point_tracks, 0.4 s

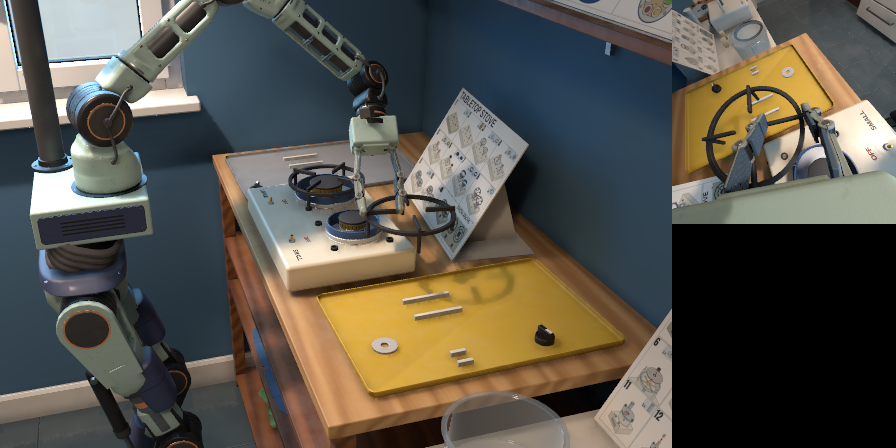R 91 -41 1574, 8 94 -32, -99 6 -9, 60. Base. Camera 1667, -1 -90 -44
0: (374.1, 148.3, 1.612)
1: (399.7, 201.7, 1.578)
2: (360.2, 203.8, 1.570)
base: (0.000, 0.000, 0.000)

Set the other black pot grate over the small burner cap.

0: (355.5, 128.8, 1.670)
1: (362.2, 182.2, 1.625)
2: (329.5, 179.2, 1.643)
